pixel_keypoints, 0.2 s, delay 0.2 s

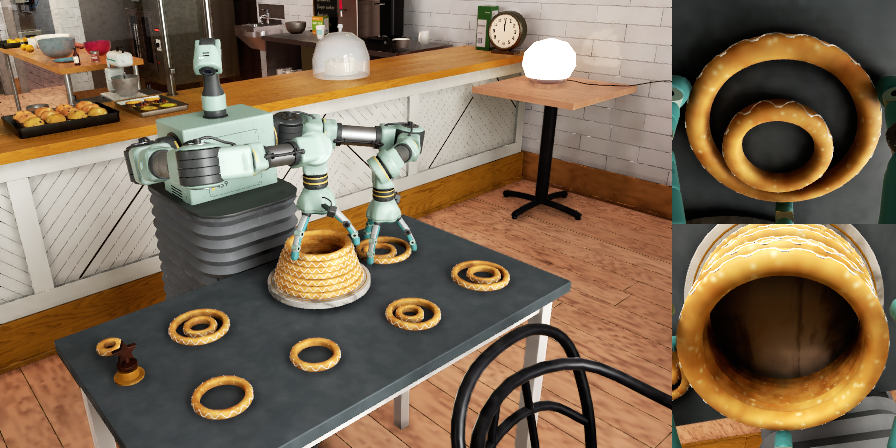R -44 46 1516, 3 92 39, -100 -1 9, 142, tips 0 -94 139, 80 46 140, -81 46 140. L 133 66 1719, 3 92 40, 100 -3 0, 142, tips 0 84 146, 74 -42 145, -73 -42 146. Base. Camera 759, -3 -92 -40

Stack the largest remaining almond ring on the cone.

R479459500512527500450526500t500498499i504502497m498502497 L546475500573532500519535500t500482505i469517507m530517506 B500500500
